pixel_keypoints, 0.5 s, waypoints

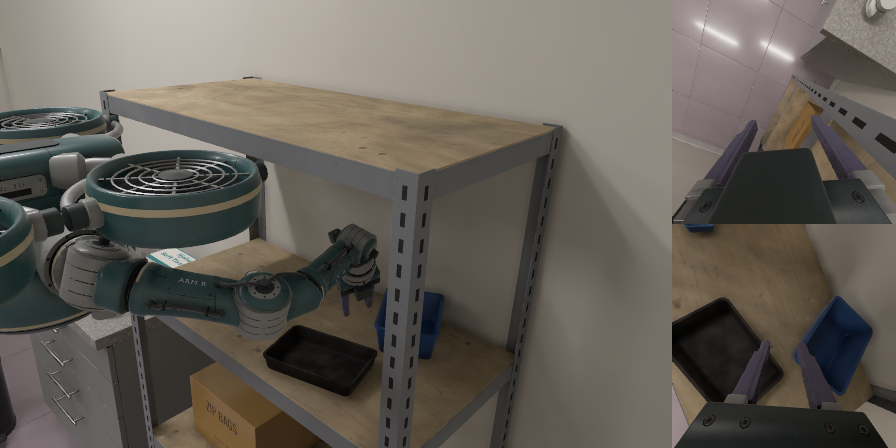R 44 170 1126, 4 59 81, 92 -33 20, 40. L -554 166 1336, -2 93 38, 21 -36 91, 80. Camera 699, 2 -93 -37

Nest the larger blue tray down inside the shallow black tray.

R534572528529612537556614513 L269533500
